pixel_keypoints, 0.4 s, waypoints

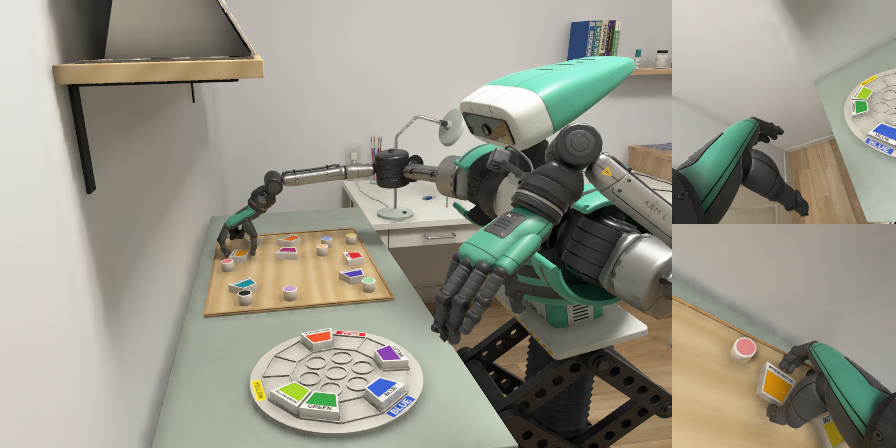R -273 77 1503, 2 95 31, -100 1 5, 56, tips 15 11 124, 24 82 125, 6 82 125, -10 40 66, -22 39 59. L 178 111 650, 2 95 32, 91 -15 39, 96, tips 15 12 123, 21 -106 124, 4 -106 125, -13 -107 122, -28 -104 102. Base. Camera 570, -2 -95 -32

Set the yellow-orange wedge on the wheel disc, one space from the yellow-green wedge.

R400480500416540500392540500t500503500i500498500m500498500r500500500l500501500 L649495500 B500500500
